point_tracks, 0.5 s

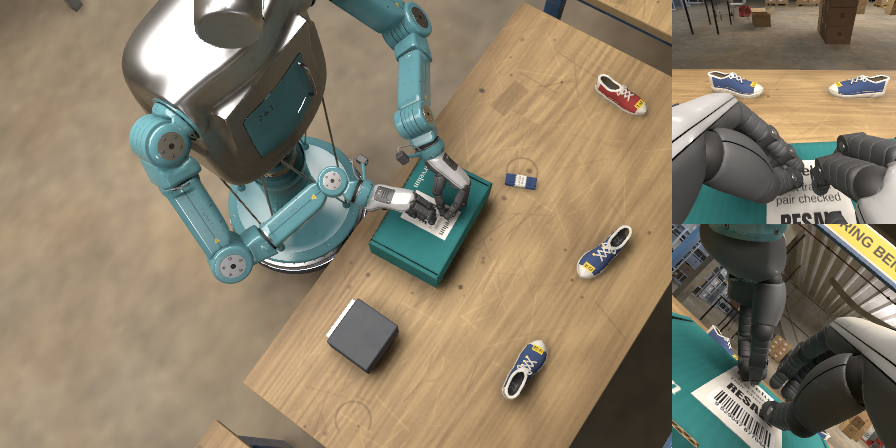R 200 -18 1564, 71 44 55, 61 2 -79, 14, tips 15 34 124, 21 62 125, 4 63 126. L 246 -27 1564, -8 84 54, -95 -22 20, 0, tips 15 -42 124, 22 -51 125, 4 -48 123. Base. Camera 2398, -12 -31 -94
0: (388.8, 190.1, 1.497)
1: (419.3, 214.9, 1.577)
2: (430.0, 215.0, 1.550)
3: (0.015, 0.034, 0.124)
4: (0.021, 0.062, 0.125)
5: (0.004, 0.063, 0.126)
10: (454.5, 163.5, 1.499)
11: (440.7, 210.0, 1.566)
12: (449.5, 212.0, 1.562)
13: (0.015, -0.042, 0.124)
14: (0.022, -0.051, 0.125)
15: (0.004, -0.048, 0.123)
base: (0.000, 0.000, 0.000)

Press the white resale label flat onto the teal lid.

0: (373.9, 181.9, 1.506)
1: (403.8, 207.0, 1.588)
2: (416.2, 207.1, 1.556)
3: (0.015, 0.027, 0.125)
10: (454.2, 164.6, 1.506)
11: (440.1, 210.5, 1.574)
12: (448.9, 212.5, 1.570)
13: (0.015, -0.045, 0.122)
14: (0.021, -0.049, 0.125)
15: (0.004, -0.049, 0.125)
